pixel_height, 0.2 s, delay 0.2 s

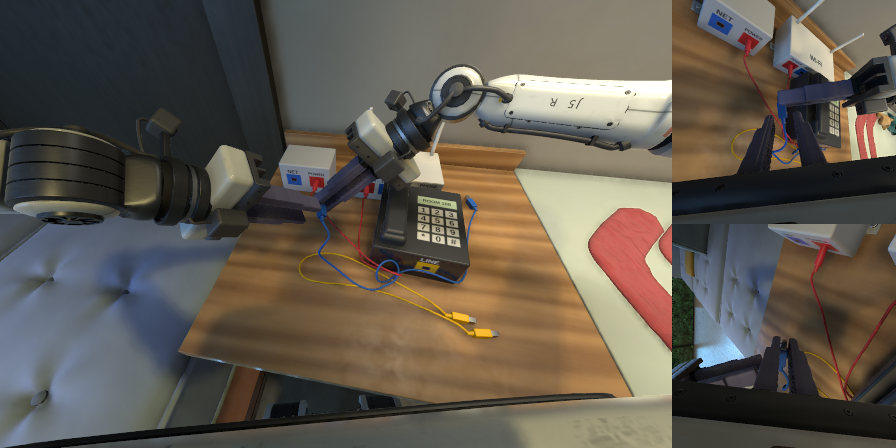R -23 309 315, -70 71 -5, 71 71 5, 12. L -53 284 268, 61 64 47, 70 -71 5, 29. Base. Head -4 50. Camera 424, 0 77 64, 100 0 0

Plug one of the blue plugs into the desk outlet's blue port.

R323201115500500500488 L307211133500500500500
